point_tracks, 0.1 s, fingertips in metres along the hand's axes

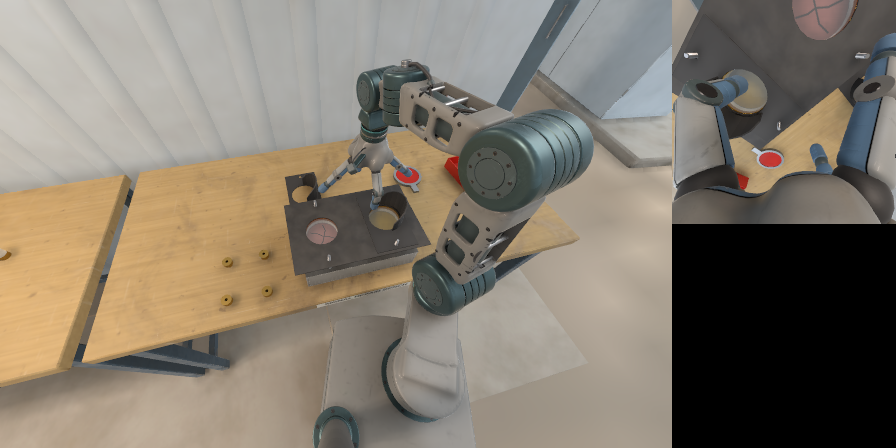R 84 -110 675, 0 56 83, -24 -80 55, 125, tips 0 -72 157, 124 0 138, 0 72 157, -124 0 138. Base. Head 7 55. Camera 687, 0 -57 -82
0: (370.0, 148.7, 0.576)
1: (373.3, 203.2, 0.635)
2: (357.3, 166.3, 0.714)
3 thumb: (0.000, -0.072, 0.157)
4 index: (0.124, 0.000, 0.138)
5 middle: (0.000, 0.072, 0.157)
6 ring: (-0.124, 0.000, 0.138)
base: (0.000, 0.000, 0.000)
head: (0.131, 0.966)

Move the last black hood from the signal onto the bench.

0: (389.6, 157.7, 0.559)
1: (391.4, 212.9, 0.618)
2: (372.9, 174.4, 0.698)
4 index: (0.124, 0.000, 0.139)
head: (0.129, 0.965)
